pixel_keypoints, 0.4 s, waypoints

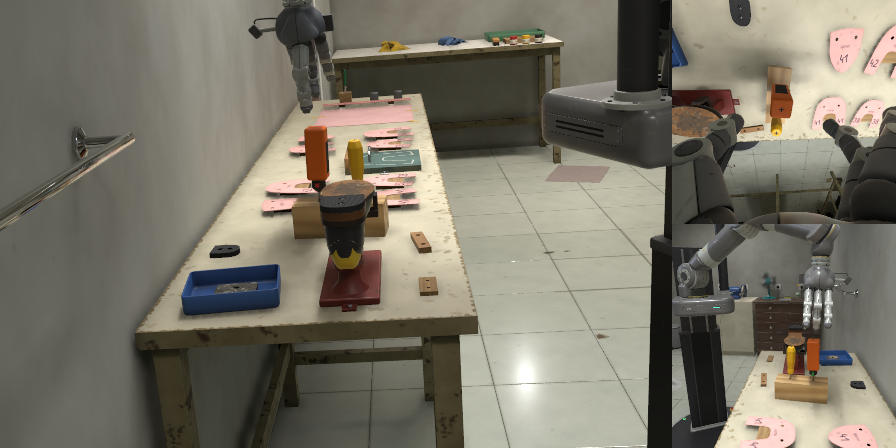R -52 -261 1724, 13 93 33, 10 -35 93, 110, tips 0 -67 176, 30 124 157, 0 65 178, -30 123 159. Base. Camera 518, -8 -96 -28

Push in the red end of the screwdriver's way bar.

R470206502468305496482290500t500500500i500500500r500503497 B500500500
